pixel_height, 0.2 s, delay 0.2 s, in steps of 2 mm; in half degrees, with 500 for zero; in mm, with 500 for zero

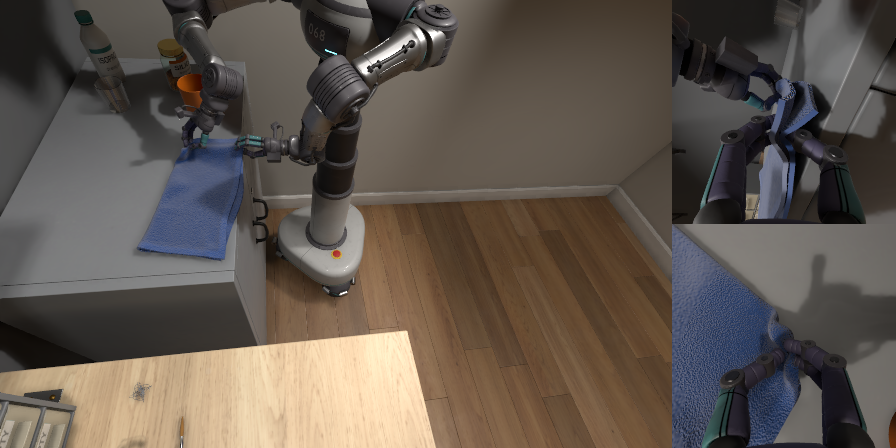R -280 547 570, -51 82 -27, -67 -18 72, 0, tips 0 -4 93, 8 6 95, -8 8 95. L -171 548 576, -100 9 -3, 8 98 19, 1, tips 0 5 94, 8 -7 95, -8 -7 95. Camera 1480, 9 82 56, 99 -10 0

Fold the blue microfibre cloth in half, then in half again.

R177136477508486504499t500516490i500487494m500484492 L227134477528488502499t500483489i500516492m500513493
